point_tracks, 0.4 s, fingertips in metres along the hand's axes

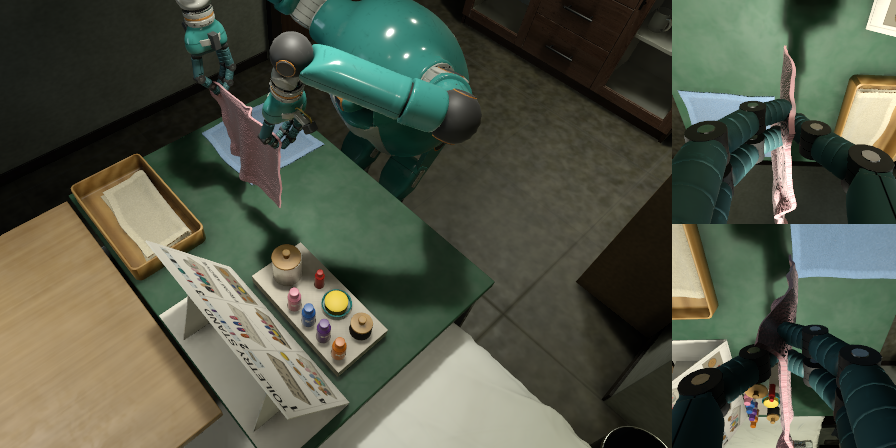R -260 -305 1119, 8 69 72, 72 -53 44, 0, tips 0 -8 146, 12 3 147, -12 4 148. L -116 -171 1033, -18 45 87, -75 51 -42, 0, tips 0 9 146, 12 -3 146, -12 -4 148. Base. Camera 1057, 5 -58 -81
0: (203.3, 33.3, 1.033)
1: (214.0, 87.3, 1.115)
2: (221.5, 83.5, 1.123)
3 thumb: (0.000, -0.008, 0.146)
4 index: (0.012, 0.003, 0.147)
5 middle: (-0.012, 0.004, 0.148)
10: (284.0, 100.2, 0.928)
11: (274.5, 141.4, 1.029)
12: (282.3, 137.1, 1.037)
13 thumb: (0.000, 0.009, 0.146)
14 index: (0.012, -0.003, 0.146)
15 middle: (-0.012, -0.004, 0.148)
base: (0.000, 0.000, 0.000)

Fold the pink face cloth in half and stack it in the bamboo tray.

0: (204.7, 35.6, 1.031)
1: (215.0, 89.3, 1.113)
2: (222.6, 85.5, 1.122)
3 thumb: (0.000, 0.016, 0.134)
4 index: (0.012, -0.015, 0.138)
5 middle: (-0.012, -0.015, 0.138)
10: (280.8, 98.6, 0.931)
11: (272.4, 140.6, 1.031)
12: (280.1, 136.2, 1.040)
13 thumb: (0.000, -0.014, 0.133)
14 index: (0.012, 0.013, 0.138)
15 middle: (-0.012, 0.015, 0.137)
